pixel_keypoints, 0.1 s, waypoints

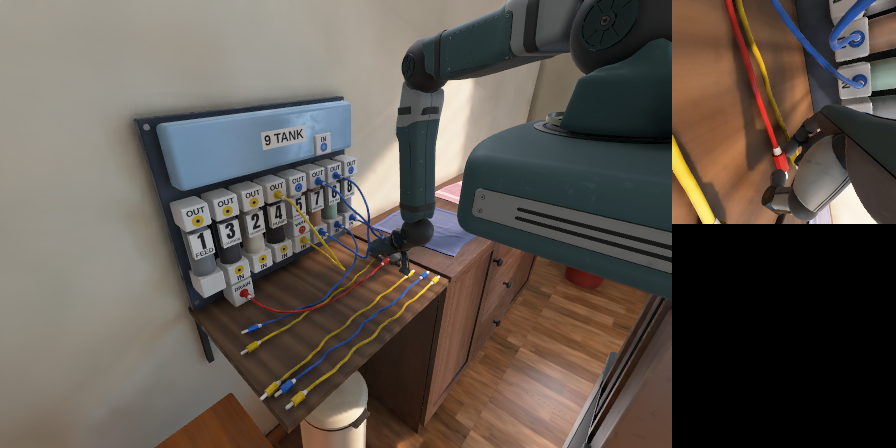R 158 117 964, 31 55 77, -83 -23 50, 11, tips 17 29 107, 17 65 107, 7 44 74. Camera 550, -2 -89 -45

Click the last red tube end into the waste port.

R545530498558561495546556500t499499500i500501500m499500500
